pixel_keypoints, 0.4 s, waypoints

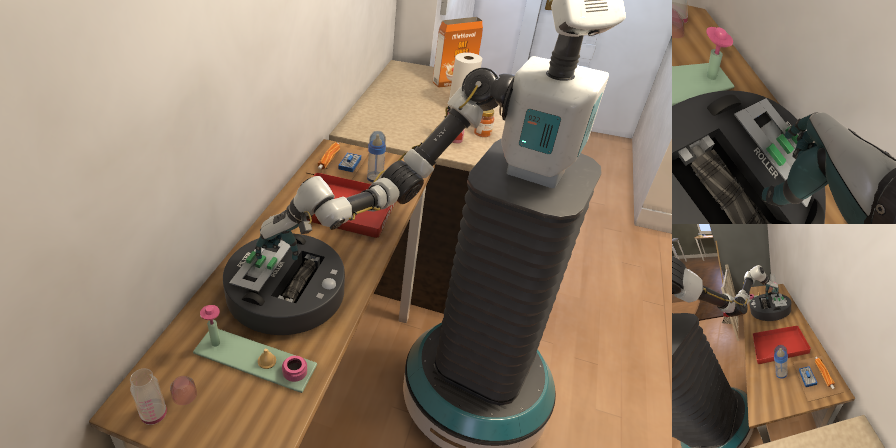R -158 84 1499, -1 78 63, -100 -2 1, 55, tips 15 -1 124, 15 94 125, 6 43 74, -10 40 64, -22 39 59. Base. Camera 1126, 1 -78 -62

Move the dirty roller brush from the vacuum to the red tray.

R460502488475548499447562478t500500500i501501500m500500500r500500502l501500501 B500500500
